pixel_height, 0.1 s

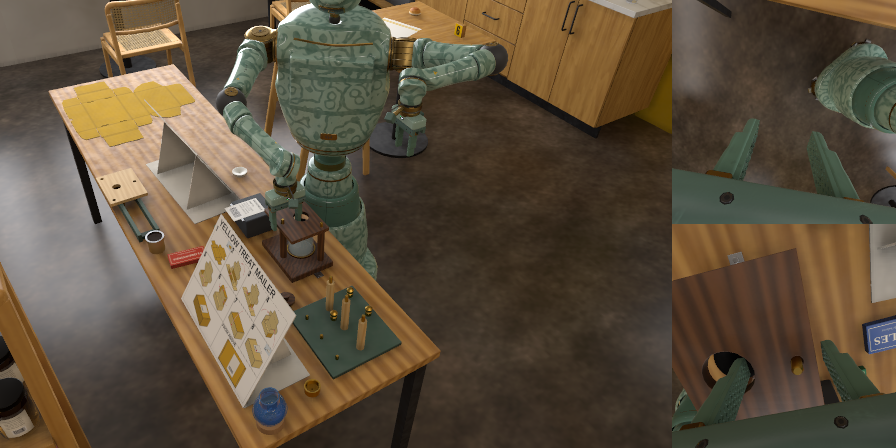R -105 1133 1331, 0 100 0, -84 0 -54, 72. L 246 952 1484, 1 100 0, -51 0 86, 49. Base. Camera 1292, 3 65 76, 100 -4 0

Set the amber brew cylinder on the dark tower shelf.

R285210193500500500500 L404146340 B500500500
